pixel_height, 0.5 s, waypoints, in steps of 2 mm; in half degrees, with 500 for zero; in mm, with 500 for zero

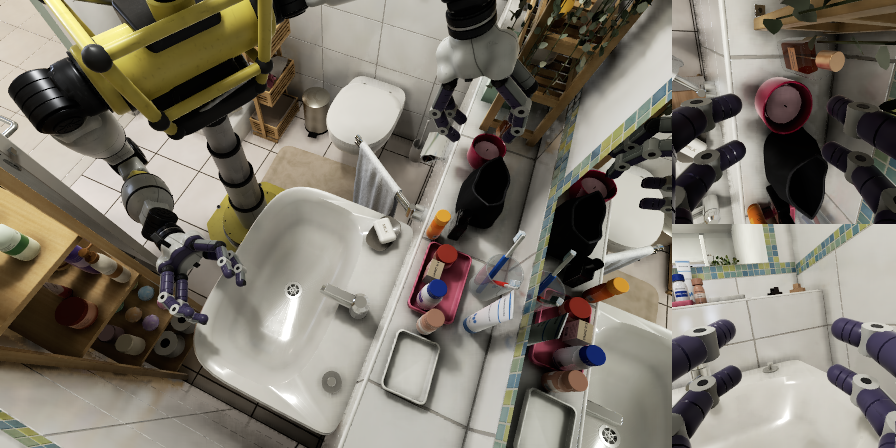R -296 887 228, 67 -26 -70, -69 15 -71, 104, tips 29 -65 235, 29 64 234, -29 64 234, -29 -64 234. L 351 638 566, 40 90 -18, 82 -44 -37, 92, tips 29 59 234, 29 -59 235, -29 -58 234, -29 59 234. Camera 1902, 1 90 43, 100 -1 0

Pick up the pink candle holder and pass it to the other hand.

R213294507500500500501t500500500i500500500m500500500r500500500 L485149595500500500499t500500500i500500500m500499500r500500500
